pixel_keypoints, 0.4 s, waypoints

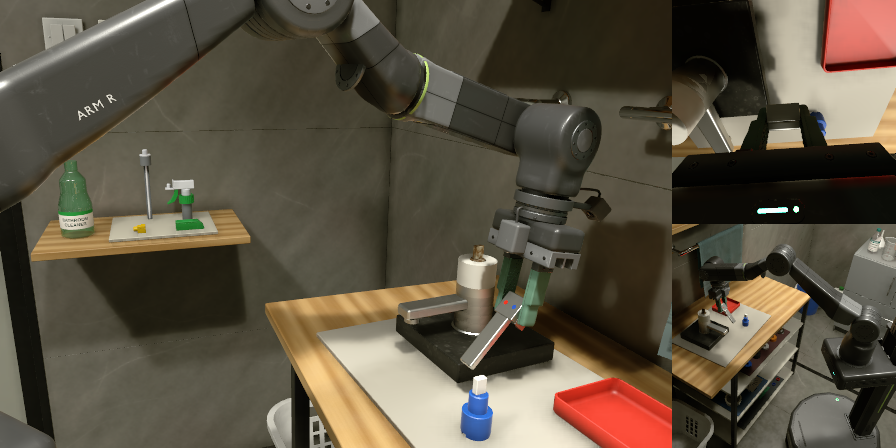R 231 110 706, -17 97 19, 40 25 -88, 34. Camera 410, 1 -96 -26

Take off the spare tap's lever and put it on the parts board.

R707552502670673493694695506
